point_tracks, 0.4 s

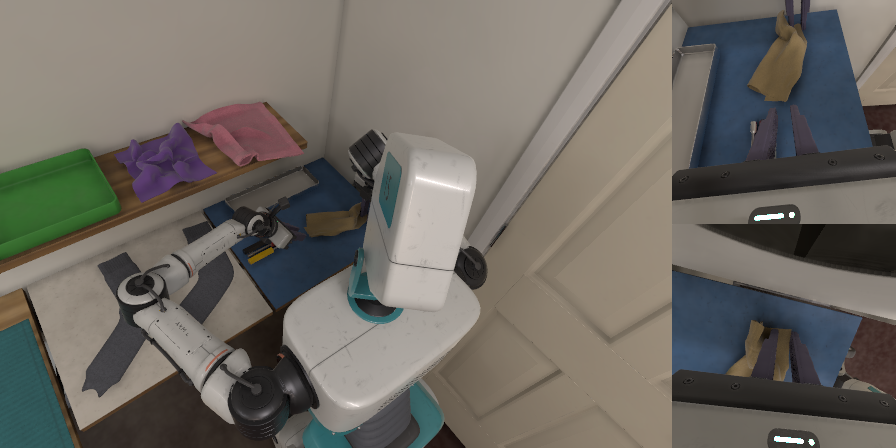R 107 -29 1342, -8 60 80, 68 61 -40, 19. L -116 30 1199, 40 14 91, 68 62 -39, 21. Base. Camera 1020, 12 -62 -77
0: (371.4, 191.3, 1.247)
1: (362.0, 211.1, 1.350)
2: (370.2, 218.0, 1.334)
10: (276.4, 227.6, 1.090)
11: (301.5, 237.0, 1.191)
12: (292.9, 228.5, 1.207)
base: (0.000, 0.000, 0.000)

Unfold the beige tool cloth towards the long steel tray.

0: (370.7, 192.2, 1.248)
1: (362.3, 212.7, 1.350)
2: (368.6, 218.0, 1.337)
10: (276.5, 227.5, 1.091)
11: (301.6, 236.9, 1.192)
12: (293.0, 228.5, 1.208)
